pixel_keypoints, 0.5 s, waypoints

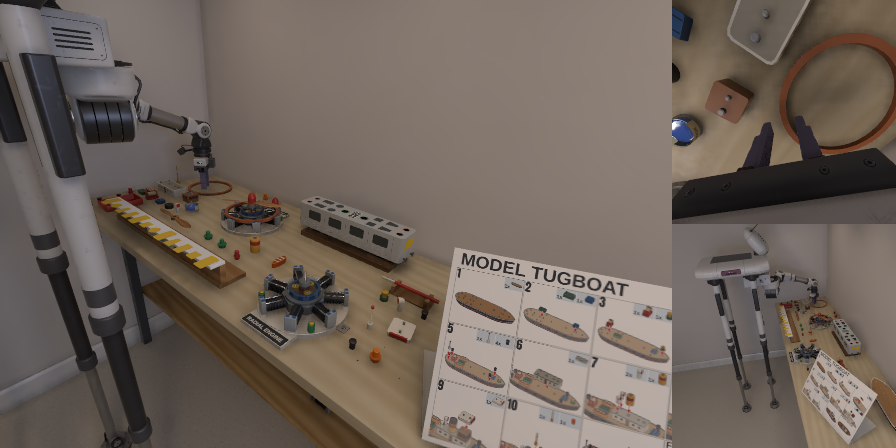R -543 -162 1346, -7 91 41, -14 -41 90, 31. Base. Camera 501, 8 -91 -41

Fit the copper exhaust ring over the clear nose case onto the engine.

R368409510369455511372449510 B500500500
